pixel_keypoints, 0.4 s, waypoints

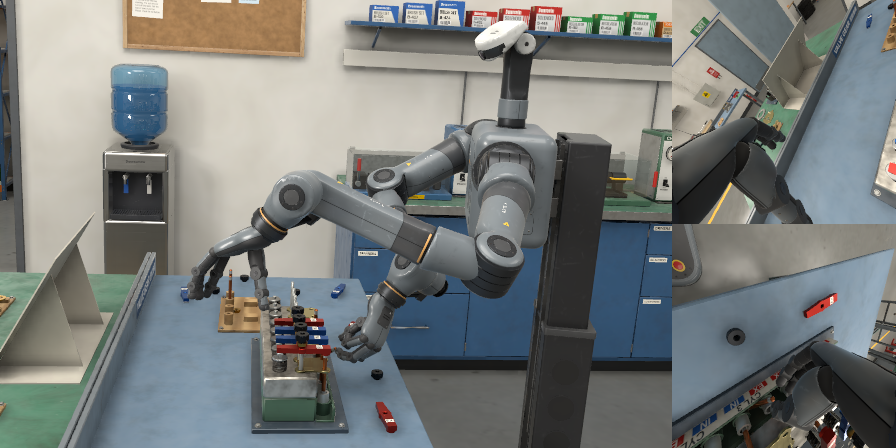R 19 254 1684, -77 39 51, -1 79 -62, 20, tips 17 29 123, 25 65 124, 6 65 124, -13 40 66. L -178 126 1382, -12 99 8, 92 14 -36, 96, tips 17 13 122, 29 -106 123, 6 -107 125, -18 -107 121. Base. Camera 719, 5 -97 -23

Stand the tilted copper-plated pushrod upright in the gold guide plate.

R542657510499672510499696510t500500500i500500500m500500500r500500500 L405505500 B500500500
